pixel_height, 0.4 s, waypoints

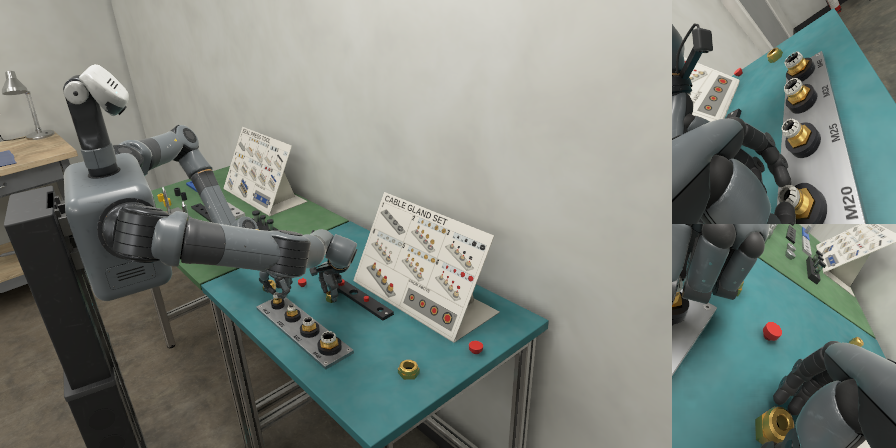R -100 932 1385, 1 100 0, -35 0 94, 37, tips 17 20 124, 26 73 125, 6 73 125, -13 40 67. L -256 913 1361, 3 100 -2, -87 3 50, 5, tips 17 -29 108, 25 -59 109, 6 -44 70, -13 -41 62. Base. Camera 959, -4 45 89, 100 9 0

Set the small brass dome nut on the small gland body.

R330292027500500500493t500505500i499495500m500495500r500500500 L278295046500500500497t500498499i500501499m500500500r500500501 B500500500
